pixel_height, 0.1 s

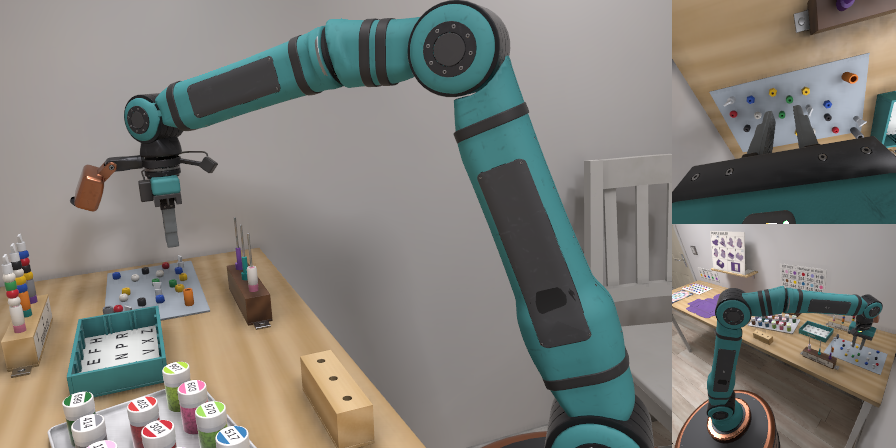R -324 283 1047, 0 100 -1, 34 -1 -94, 27. Base. Camera 379, -1 25 97, 100 6 0

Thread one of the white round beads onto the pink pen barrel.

R161248067500500500500 B500500500
